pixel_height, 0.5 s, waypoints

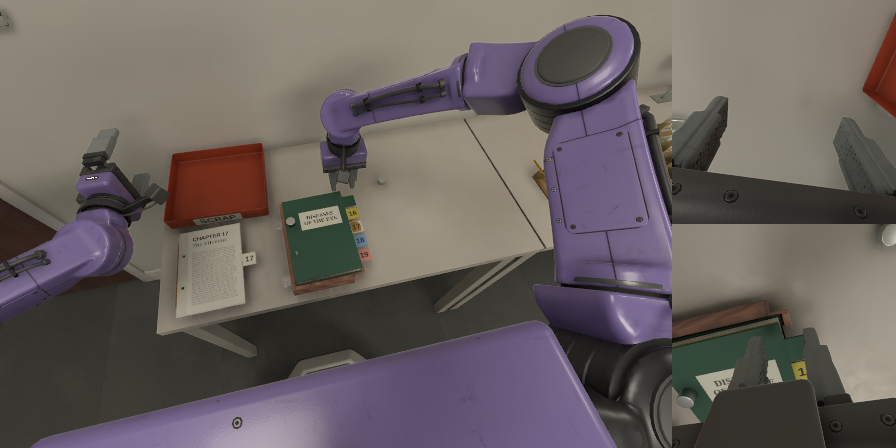R 16 579 446, 0 100 0, 99 0 17, 34. L -396 424 383, -21 15 97, 3 99 -14, 94. Base. Head -12 60. Camera 685, 0 87 50, 100 0 0

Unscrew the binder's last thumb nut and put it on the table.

R292210110500625500500 L125158261 B500500500
